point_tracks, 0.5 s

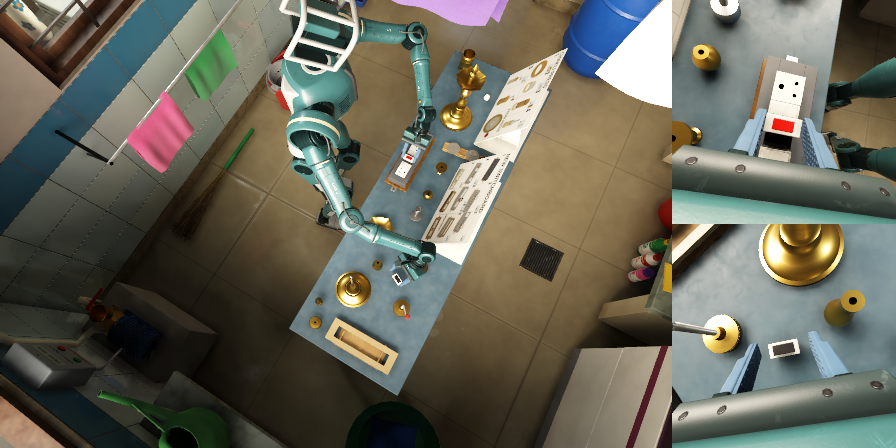R 247 208 1604, -39 51 77, -50 -81 29, 61. L 317 -290 1740, -20 70 69, -86 -46 22, 44. Base. Camera 2437, -6 -31 -95
0: (413.1, 261.9, 1.512)
1: (402.5, 283.8, 1.592)
2: (391.4, 266.5, 1.616)
10: (417.7, 132.3, 1.657)
11: (401.6, 152.9, 1.746)
12: (414.9, 159.1, 1.733)
base: (0.000, 0.000, 0.000)

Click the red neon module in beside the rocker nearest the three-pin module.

0: (413.1, 261.8, 1.512)
1: (402.5, 283.7, 1.592)
2: (391.4, 266.5, 1.616)
10: (416.7, 136.0, 1.685)
11: (401.5, 156.4, 1.774)
12: (413.3, 162.0, 1.761)
